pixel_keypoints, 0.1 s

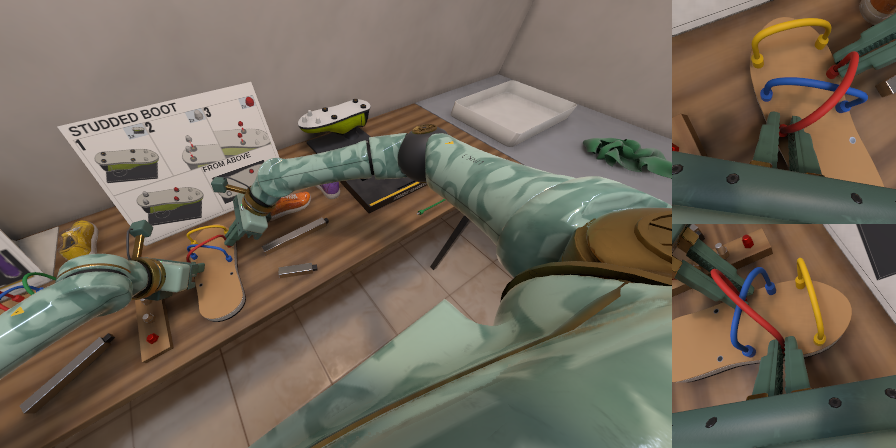R -259 36 577, -65 63 42, -36 -74 57, 5. L -323 99 539, 7 6 100, 99 11 -8, 12. Base. Camera 1328, 0 -62 -79

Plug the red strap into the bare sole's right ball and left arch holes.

R418472499395525504394517496 L314576500364564501356563499 B500500500
